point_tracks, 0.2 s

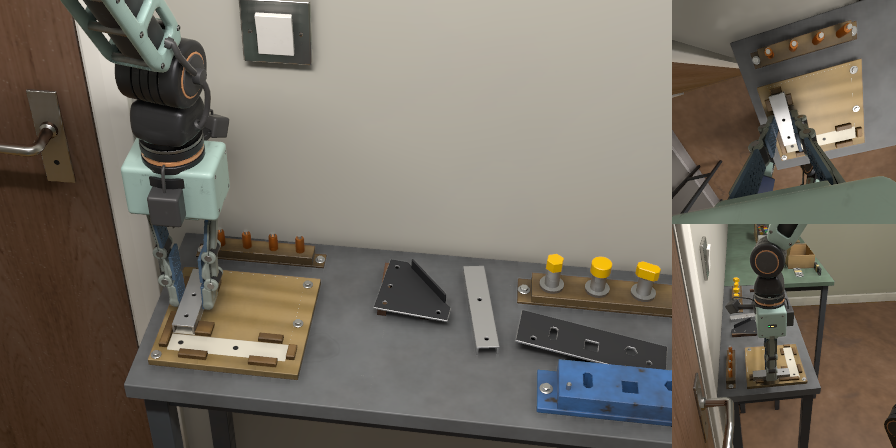R -160 71 1165, 2 77 63, 99 8 -13, 24. Camera 829, -2 -77 -64
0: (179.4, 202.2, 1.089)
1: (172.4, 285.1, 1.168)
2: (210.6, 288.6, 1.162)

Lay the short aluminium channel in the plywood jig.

0: (178.6, 202.8, 1.089)
1: (167.7, 285.3, 1.169)
2: (215.5, 289.7, 1.162)
